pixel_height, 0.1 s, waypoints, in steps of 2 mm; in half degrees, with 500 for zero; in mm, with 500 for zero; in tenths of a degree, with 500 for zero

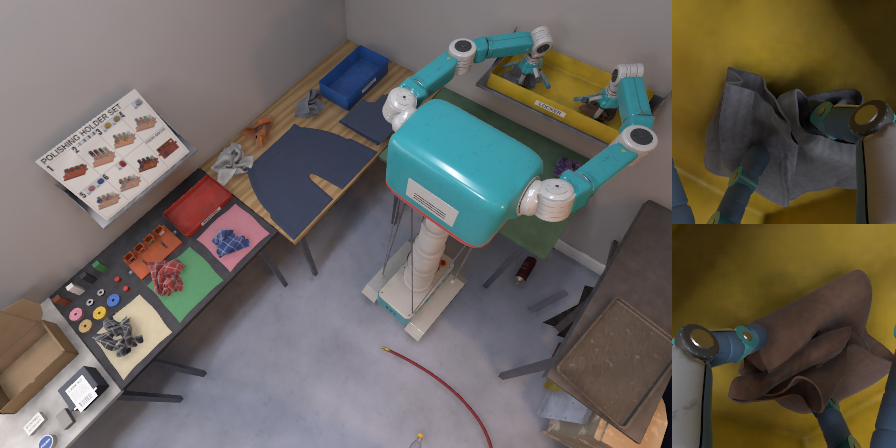R 914 1138 1017, 16 97 18, 63 -24 74, 32, tips 0 -23 123, 94 0 110, 0 23 123, -96 0 109. L 686 1141 1214, 15 97 19, -63 24 -74, 32, tips 0 23 123, 96 0 108, 0 -23 123, -96 0 108. Base. Camera 2350, -7 89 45, 100 8 0

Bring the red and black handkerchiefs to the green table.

R598111606497500503501t500500500i503500497m500500500r500500500 L523078606497500504499t500500500i500500500m500500500r500500500 B500500500
